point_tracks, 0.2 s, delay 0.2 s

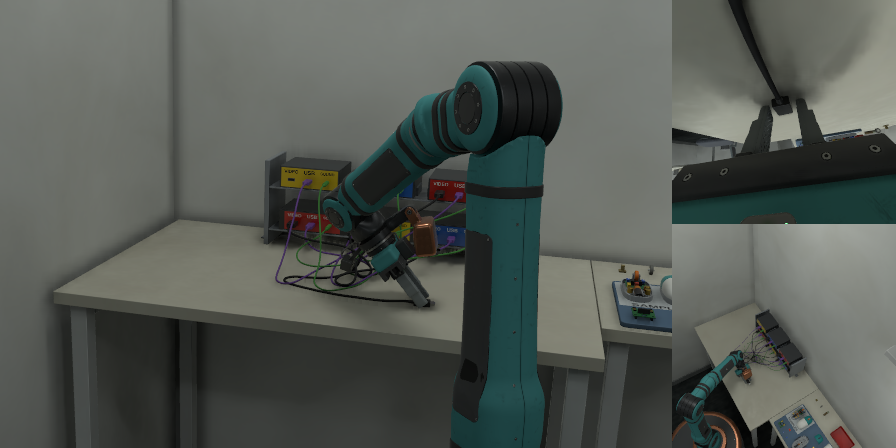R 162 140 1675, 61 79 9, 17 -24 96, 31. Camera 565, 4 -97 -25
0: (382.1, 246.6, 1.663)
1: (418.7, 300.4, 1.650)
2: (420.8, 291.9, 1.699)

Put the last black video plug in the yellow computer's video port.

0: (382.3, 247.1, 1.663)
1: (419.5, 298.3, 1.665)
2: (420.3, 294.9, 1.684)
